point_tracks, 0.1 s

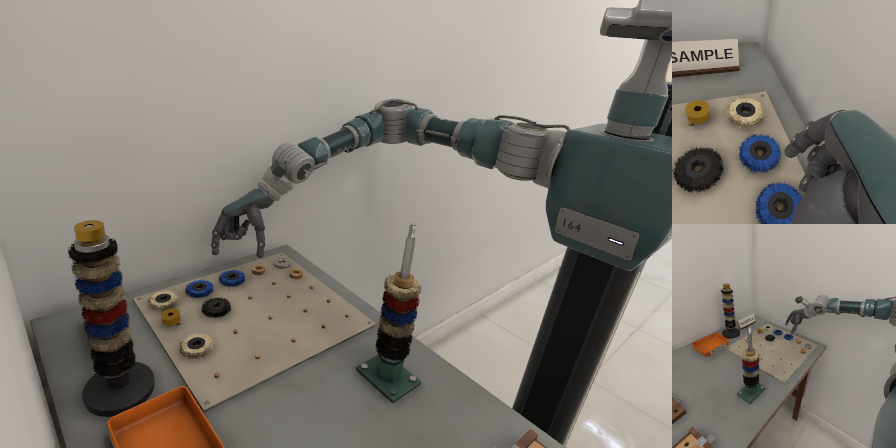R -208 56 906, -6 100 0, -100 -6 -3, 53, tips 15 0 125, 15 93 125, 7 44 74, -10 40 66, -21 39 59. Base. Camera 535, 8 -90 -43
0: (240.3, 192.7, 0.906)
1: (254.2, 250.2, 0.907)
2: (219.4, 248.1, 0.905)
3: (0.015, 0.000, 0.125)
4: (0.015, 0.093, 0.125)
5: (0.007, 0.044, 0.074)
6: (-0.010, 0.040, 0.066)
7: (-0.021, 0.039, 0.059)
base: (0.000, 0.000, 0.000)

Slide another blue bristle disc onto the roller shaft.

0: (234.4, 203.3, 0.928)
1: (247.8, 259.5, 0.930)
2: (213.7, 257.3, 0.928)
3: (0.015, 0.000, 0.124)
4: (0.015, 0.094, 0.125)
